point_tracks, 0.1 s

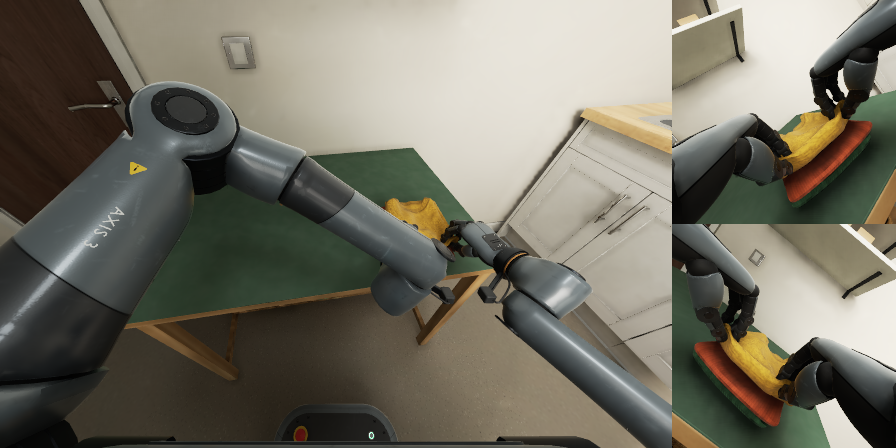R 292 52 574, -14 23 96, -21 -96 20, 2, tips 12 46 122, 25 61 125, 6 69 124, -14 59 121. L 168 53 570, 14 24 96, -21 96 -20, 4, tips 17 -45 123, 25 -63 126, 6 -67 124, -13 -57 121. Base. Head 0 46. Camera 520, 0 -70 -72
0: (485.7, 235.0, 0.459)
1: (450.4, 247.7, 0.572)
2: (447.7, 239.2, 0.577)
3: (0.012, 0.046, 0.122)
4: (0.025, 0.061, 0.125)
5: (0.006, 0.069, 0.124)
6: (-0.014, 0.059, 0.121)
10: (409.2, 235.0, 0.455)
11: (400.3, 248.3, 0.567)
12: (401.7, 239.2, 0.572)
13: (0.017, -0.045, 0.123)
14: (0.025, -0.063, 0.126)
15: (0.006, -0.067, 0.124)
16: (-0.013, -0.057, 0.121)
base: (0.000, 0.000, 0.000)
head: (0.001, 0.800)

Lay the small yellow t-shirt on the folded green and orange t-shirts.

0: (485.9, 234.7, 0.458)
1: (450.9, 248.8, 0.571)
2: (447.5, 237.9, 0.577)
3: (0.017, 0.033, 0.122)
4: (0.025, 0.067, 0.124)
5: (0.006, 0.072, 0.124)
6: (-0.015, 0.070, 0.121)
10: (409.1, 235.0, 0.454)
11: (400.1, 249.1, 0.567)
12: (401.8, 238.4, 0.572)
13: (0.017, -0.032, 0.123)
14: (0.025, -0.067, 0.124)
15: (0.006, -0.072, 0.124)
16: (-0.014, -0.068, 0.121)
head: (-0.001, 0.799)
